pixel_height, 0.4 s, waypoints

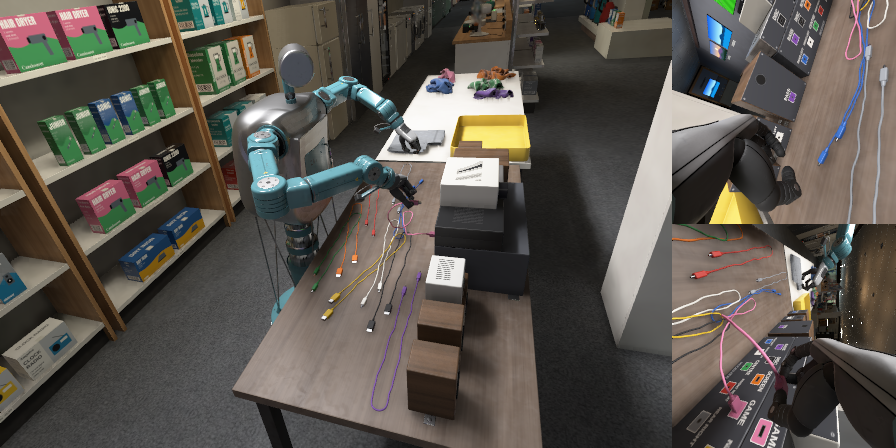R 174 618 1076, 60 77 -21, 33 0 94, 6, tips 17 32 107, 24 60 109, 6 46 61. L 258 691 1657, 20 96 19, -68 0 73, 8, tips 17 -31 107, 18 -64 108, 6 -44 74. Base. Camera 830, -6 52 85, 99 12 0

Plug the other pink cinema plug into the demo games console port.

R414203212500500500494t502512493i497486492m500500501 L411152138500500500501t500501500i500500500m500500500 B500500500
